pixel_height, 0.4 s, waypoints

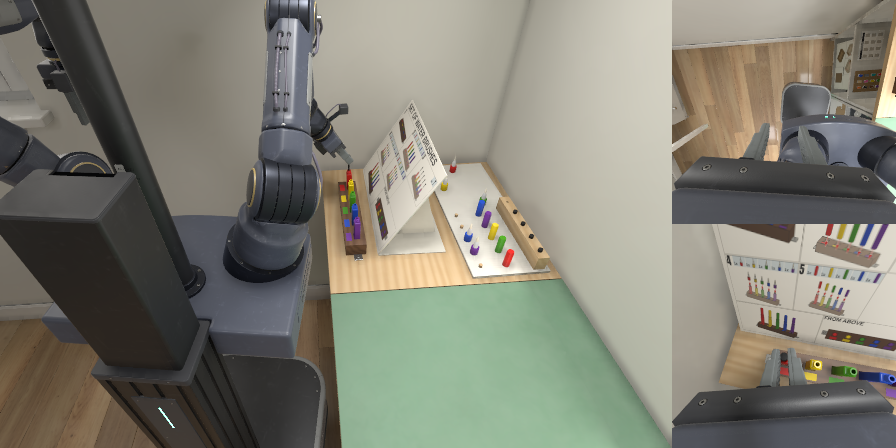R 23 653 1029, 55 81 19, 33 0 -95, 10. L -523 383 778, 0 100 0, 100 0 -9, 40. Base. Camera 806, -1 67 74, 100 2 0

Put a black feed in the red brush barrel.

R347164127501500500490 L095118422500500500500 B500500500
